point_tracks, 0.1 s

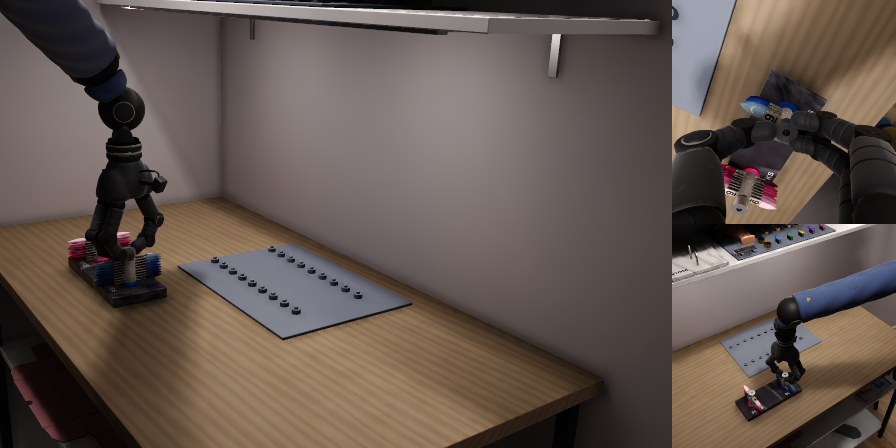R -373 56 1355, -3 96 29, -49 24 -84, 13, tips 0 -19 158, 15 17 159, -15 17 160. Base. Camera 534, 3 -96 -29
0: (125.2, 189.5, 1.320)
1: (135.3, 251.4, 1.369)
2: (122.0, 256.4, 1.341)
3: (0.000, -0.019, 0.158)
4: (0.015, 0.017, 0.159)
5: (-0.015, 0.017, 0.160)
base: (0.000, 0.000, 0.000)

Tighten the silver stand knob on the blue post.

0: (125.9, 190.1, 1.319)
1: (134.6, 253.7, 1.359)
2: (123.9, 255.5, 1.348)
3: (0.000, -0.014, 0.156)
4: (0.015, 0.013, 0.158)
5: (-0.015, 0.013, 0.158)
base: (0.000, 0.000, -0.001)
